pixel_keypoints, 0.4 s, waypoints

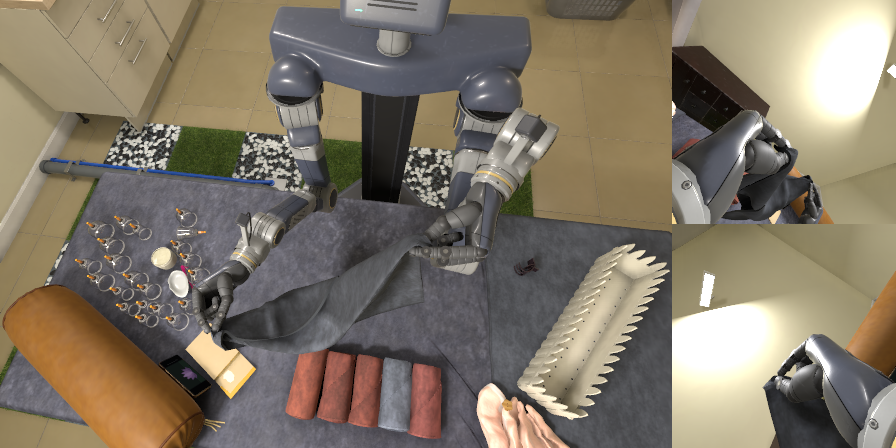R -231 191 666, 19 79 -58, -98 19 -6, 0, tips 15 41 123, 17 55 124, 7 45 63, -10 43 56, -22 42 51. L 116 37 502, -94 32 10, -28 -92 28, 0, tips 11 -46 123, 21 -48 125, 6 -45 63, -10 -43 56, -22 -42 51. Camera 1135, -7 -40 -92

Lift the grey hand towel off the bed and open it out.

R378579484410650525400659519t501511496i502489496m500500501r500500500l500500500 L647422336551460287558483283t505488496i499512494m500500500r500500500l501501501
